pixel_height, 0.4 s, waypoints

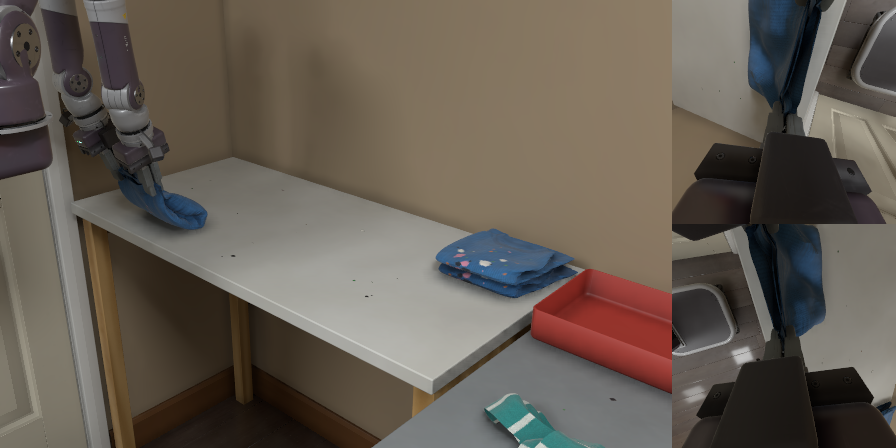R -378 509 1427, 8 94 33, 67 -30 68, 8. L -469 507 1516, 27 94 22, -64 34 -69, 8. Base. Camera 624, 0 38 92, 100 0 0

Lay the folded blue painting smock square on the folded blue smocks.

R155145198465500509498 L122132200478500528492 B500500500
